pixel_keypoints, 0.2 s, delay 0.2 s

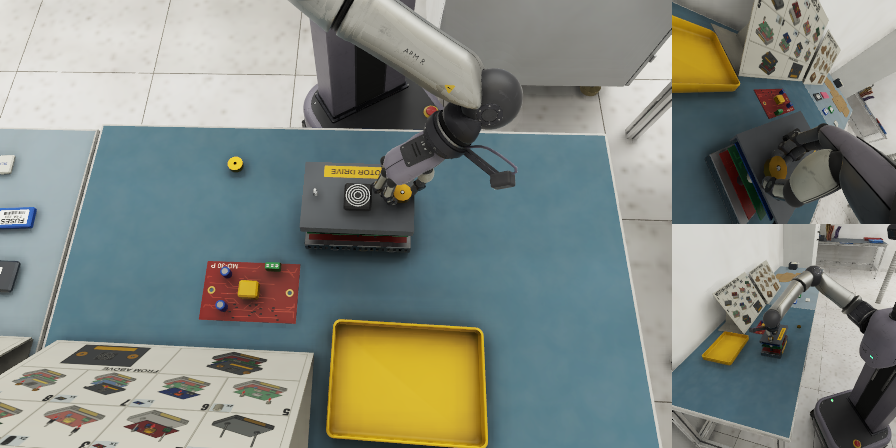R 100 -48 715, 4 36 93, -97 25 -5, 20, tips 13 23 104, 20 56 105, 5 56 105, -8 34 52. Base. Camera 775, -5 -36 -93

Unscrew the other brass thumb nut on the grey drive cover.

R573392498569441503561461495t501513497i499491498m500494499r500500497 B500500500
